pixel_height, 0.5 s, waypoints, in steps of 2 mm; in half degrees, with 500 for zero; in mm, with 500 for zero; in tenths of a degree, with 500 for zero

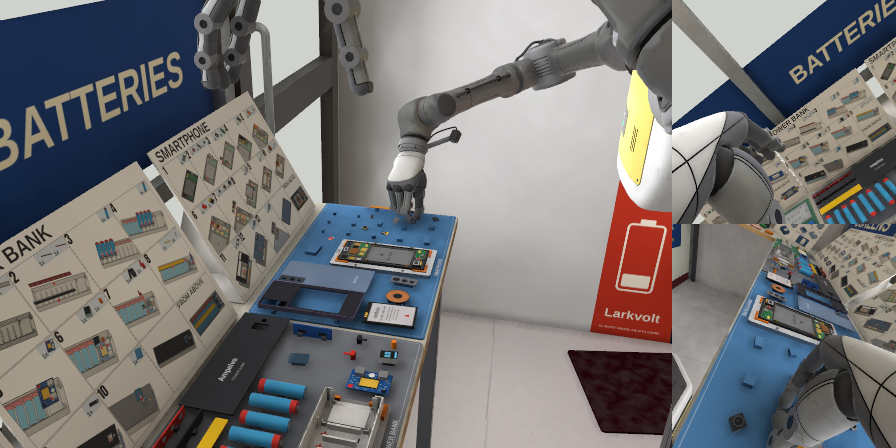R 166 597 1267, 14 98 -11, -52 -2 -85, 0, tips 18 40 122, 19 62 123, 7 47 75, -11 44 67. L -37 118 542, 0 100 0, 96 0 -27, 104, tips 9 10 133, 25 -112 135, 6 -113 135, -11 -113 131. Base. Camera 1464, 0 43 90, 100 1 0

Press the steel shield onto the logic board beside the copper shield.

R414214439499500500500t500503499i500497499m500500499r500500499 L292072673 B500500500
